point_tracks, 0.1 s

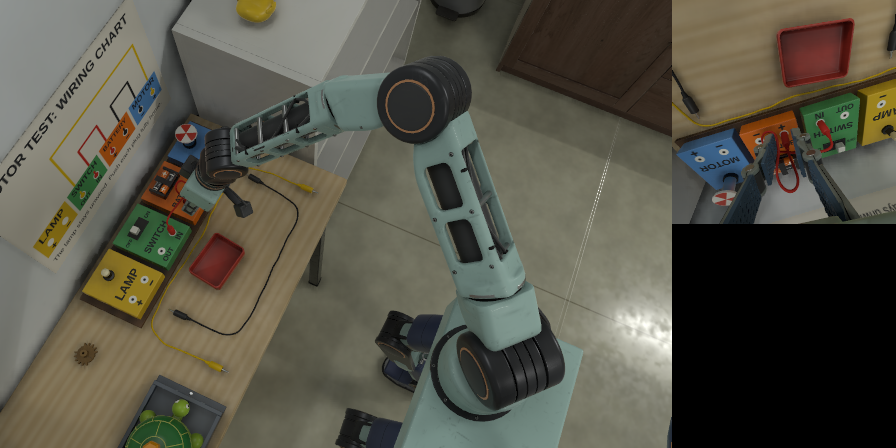R -285 -47 1136, -40 23 89, -41 82 -40, 25. Base. Camera 1140, 5 -36 -93
0: (205.3, 182.7, 1.030)
1: (199.1, 190.9, 1.145)
2: (187.7, 208.9, 1.127)
base: (0.000, 0.000, 0.000)

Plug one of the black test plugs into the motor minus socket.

0: (211.3, 180.6, 1.010)
1: (204.3, 189.4, 1.125)
2: (192.8, 207.7, 1.107)
